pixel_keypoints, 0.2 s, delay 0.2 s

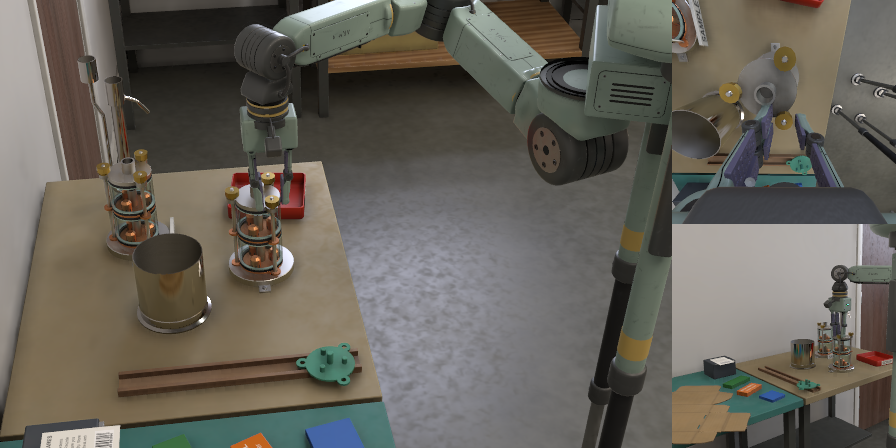R -103 -49 1574, 0 83 56, 99 -9 13, 29. Base. Camera 1026, 0 -82 -57

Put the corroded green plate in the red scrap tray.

R436340479426443480451439480 B500500500
